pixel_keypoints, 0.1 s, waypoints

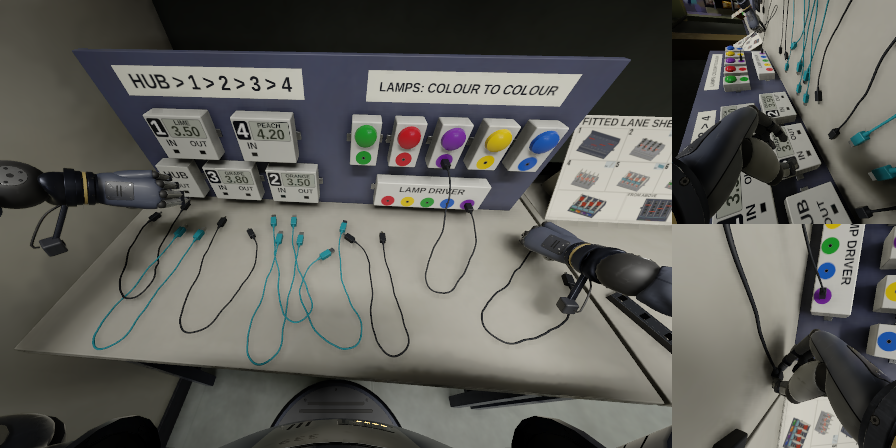R 538 58 607, 55 7 83, -67 -55 50, 5, tips 15 31 125, 16 59 126, 7 43 74, -10 41 66, -22 39 59. L -382 -60 535, 5 -11 99, -100 -5 5, 17, tips 15 -24 124, 15 -70 125, 6 -43 74, -10 -40 66, -21 -40 59. Base. Head 0 48. Camera 1326, 0 -67 -74

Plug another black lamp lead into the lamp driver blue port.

R706527485700529491693524484t502516494i503486494m500500497r500500498l501500498 L291459501334460501346461501i501501500m500500500r500500500l499500500 B500500500 E499498
